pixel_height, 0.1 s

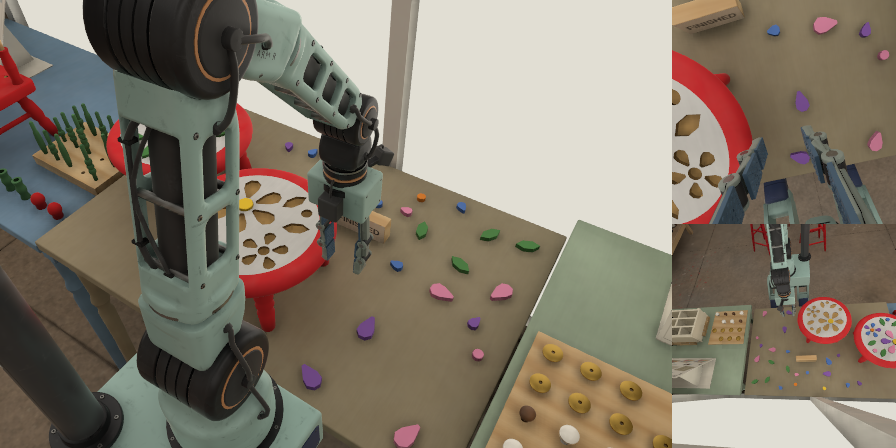R 7 705 596, -1 100 0, 86 1 -52, 47. Base. Camera 917, -1 73 69, 100 1 0

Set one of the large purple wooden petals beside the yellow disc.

R360279173500498499500 B500500500
